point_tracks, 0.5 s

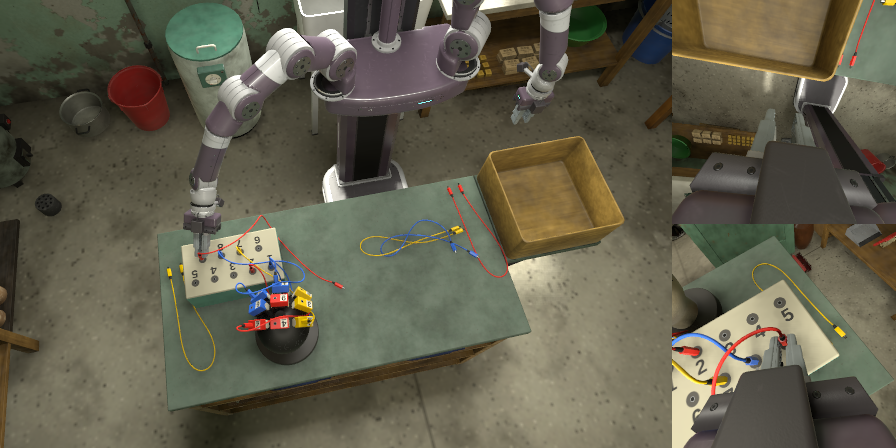R -395 83 1391, -13 93 36, -98 -16 7, 11. L 569 -328 1459, -3 41 91, -98 16 -10, 26. Base. Camera 1446, 1 -41 -91
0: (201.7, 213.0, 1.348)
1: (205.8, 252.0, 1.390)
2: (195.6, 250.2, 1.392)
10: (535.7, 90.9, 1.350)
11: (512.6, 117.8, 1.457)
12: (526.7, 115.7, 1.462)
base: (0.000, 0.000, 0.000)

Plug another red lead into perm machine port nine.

0: (202.6, 214.1, 1.355)
1: (204.9, 252.5, 1.398)
2: (198.3, 251.3, 1.399)
10: (535.8, 90.9, 1.350)
11: (512.6, 117.8, 1.457)
12: (526.8, 115.7, 1.462)
